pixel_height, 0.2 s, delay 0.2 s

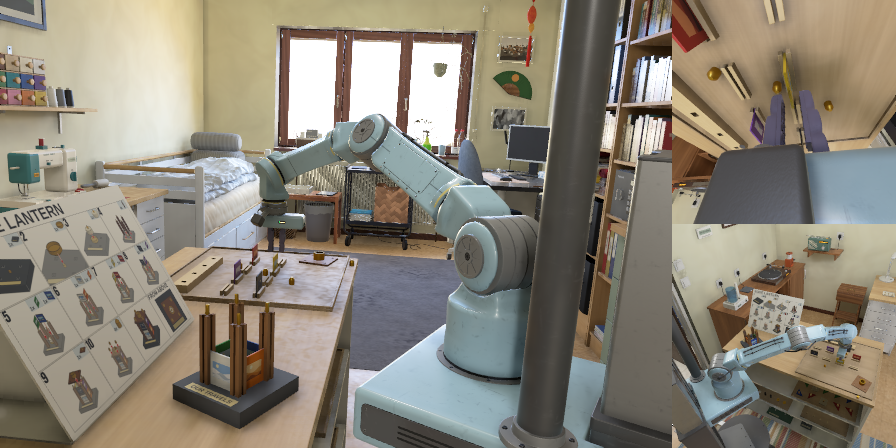R -146 336 1361, 0 100 0, 99 0 -11, 16. Base. Camera 413, 1 19 98, 100 -4 0

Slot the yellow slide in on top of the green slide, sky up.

R273253059 B500500500
